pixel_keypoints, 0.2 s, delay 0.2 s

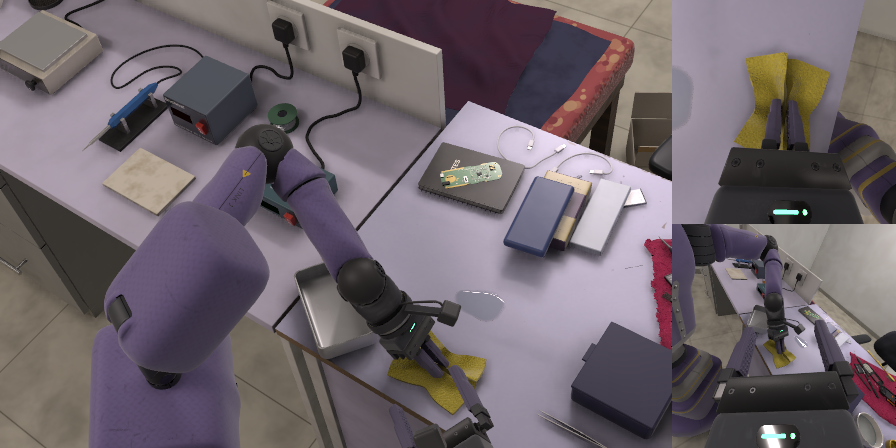R 99 184 942, -30 -68 67, 78 -58 -23, 68. L 143 201 1259, 61 70 37, -52 71 -47, 7. Camera 1142, -13 -61 -78

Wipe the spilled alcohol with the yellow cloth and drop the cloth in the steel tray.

R637884500558789500625724500 L553609511600701511606683509
